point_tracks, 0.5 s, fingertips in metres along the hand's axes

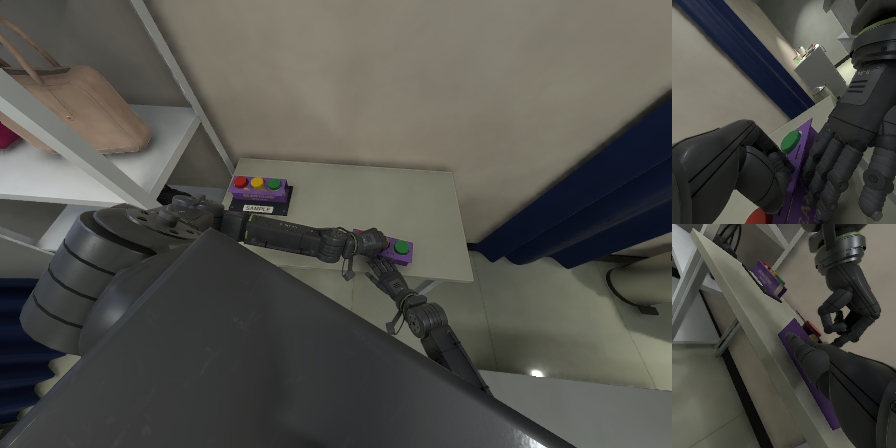R 140 190 721, -10 28 95, -41 -89 22, 25, tips 46 87 62, 22 121 81, 3 129 86, -15 124 77, -33 103 71. L 132 80 698, 32 35 88, -88 45 15, 0, tips 18 -37 68, 14 -41 105, 5 -36 62, -9 -34 56, -19 -33 50. Base. Head 30 61. Camera 1489, 0 -49 -87
0: (393.1, 282.5, 0.606)
1: (383.3, 290.7, 0.716)
2: (376.8, 277.2, 0.725)
3 thumb: (0.046, 0.087, 0.062)
4 index: (0.022, 0.121, 0.081)
5 middle: (0.003, 0.129, 0.086)
6 ring: (-0.015, 0.124, 0.077)
7 little: (-0.033, 0.103, 0.071)
10: (371.3, 237.8, 0.593)
11: (375.7, 251.0, 0.699)
12: (381.8, 248.2, 0.696)
13 thumb: (0.018, -0.037, 0.068)
14 index: (0.014, -0.041, 0.105)
15 middle: (0.005, -0.036, 0.062)
16 ring: (-0.009, -0.034, 0.056)
17 little: (-0.019, -0.033, 0.050)
base: (0.000, 0.000, 0.000)
head: (0.528, 1.059)

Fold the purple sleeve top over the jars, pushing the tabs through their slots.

0: (393.2, 280.8, 0.608)
1: (383.4, 289.5, 0.717)
2: (376.8, 275.8, 0.728)
6 ring: (-0.016, 0.123, 0.080)
7 little: (-0.033, 0.102, 0.072)
10: (371.3, 238.1, 0.594)
11: (375.6, 251.2, 0.701)
12: (381.6, 248.4, 0.698)
13 thumb: (0.019, -0.038, 0.068)
14 index: (0.014, -0.039, 0.104)
16 ring: (-0.009, -0.033, 0.056)
17 little: (-0.019, -0.033, 0.051)
